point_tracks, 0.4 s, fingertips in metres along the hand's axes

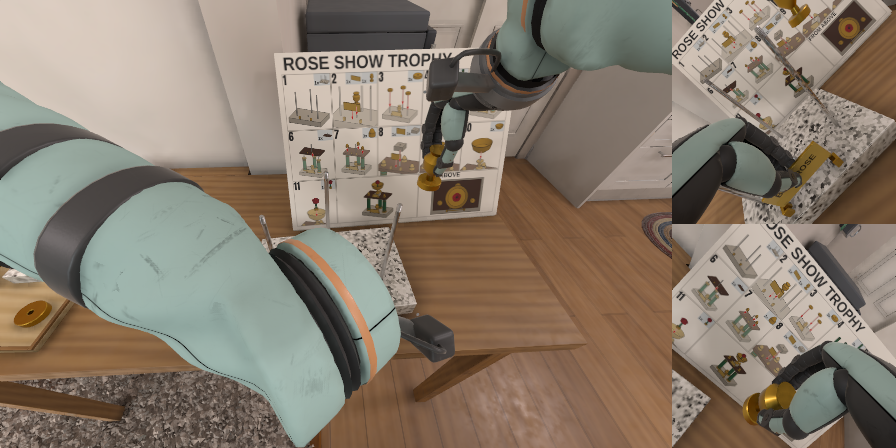R 131 -86 327, 0 68 73, -4 -73 68, 24, tips 14 19 104, 19 56 105, 4 56 105. L 0 84 317, 6 64 77, 6 76 -64, 0, tips 13 -35 105, 18 -46 105, 4 -45 105. Base. Head 0 21. Camera 372, 0 -68 -74
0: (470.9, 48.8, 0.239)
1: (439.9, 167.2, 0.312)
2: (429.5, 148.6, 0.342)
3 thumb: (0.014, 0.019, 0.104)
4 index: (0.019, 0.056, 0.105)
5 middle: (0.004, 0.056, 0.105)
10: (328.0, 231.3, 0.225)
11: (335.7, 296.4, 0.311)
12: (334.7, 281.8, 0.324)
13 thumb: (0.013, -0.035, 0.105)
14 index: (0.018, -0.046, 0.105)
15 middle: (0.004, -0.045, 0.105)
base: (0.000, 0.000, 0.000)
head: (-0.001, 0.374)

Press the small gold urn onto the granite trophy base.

0: (470.8, 48.5, 0.239)
1: (437.8, 163.6, 0.317)
2: (431.0, 151.3, 0.337)
3 thumb: (0.016, 0.038, 0.099)
4 index: (0.017, 0.043, 0.101)
5 middle: (0.004, 0.050, 0.103)
10: (324.7, 234.9, 0.228)
11: (334.5, 298.3, 0.314)
12: (333.6, 283.7, 0.326)
13 thumb: (0.013, -0.047, 0.100)
14 index: (0.017, -0.037, 0.102)
15 middle: (0.004, -0.039, 0.102)
